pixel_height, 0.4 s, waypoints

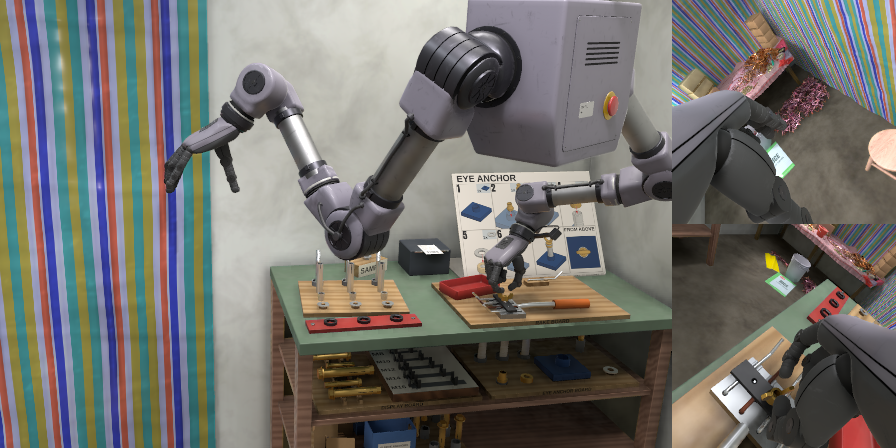R 433 645 1665, 5 100 -8, -90 1 -44, 9, tips 16 30 108, 22 63 109, 5 44 70, -11 41 62, -27 39 55. L -243 322 1350, -4 100 3, 100 3 7, 96, tips 15 12 123, 26 -105 124, 5 -106 125, -16 -106 122, -40 -102 103. Base. Camera 704, 1 28 96, 100 -3 0

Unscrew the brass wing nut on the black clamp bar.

R505291059501600501500t500500500i500500500m500499503r500499503l500499504 L202184383500500500500 B500500500
